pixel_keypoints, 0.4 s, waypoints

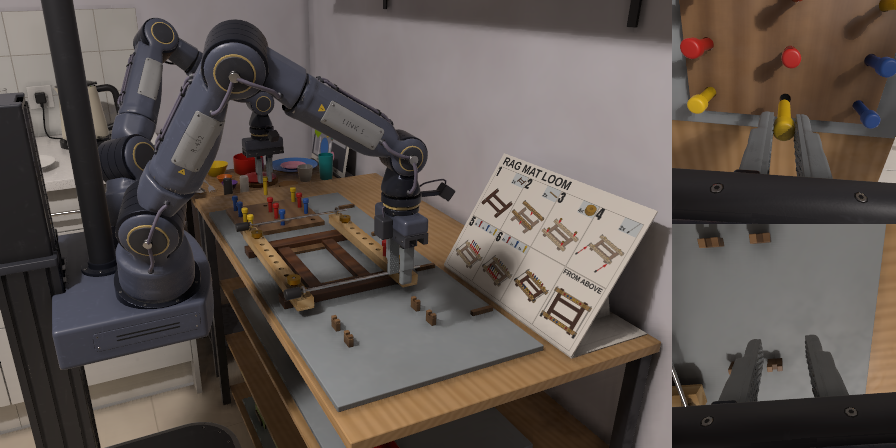R 115 87 1079, 2 93 38, 41 34 -85, 35. L -209 -135 1740, 2 92 38, -91 17 -37, 17. Base. Camera 645, -1 -93 -38

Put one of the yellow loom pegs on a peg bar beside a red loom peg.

R563478500 L445364450442428452451427451 B500500500
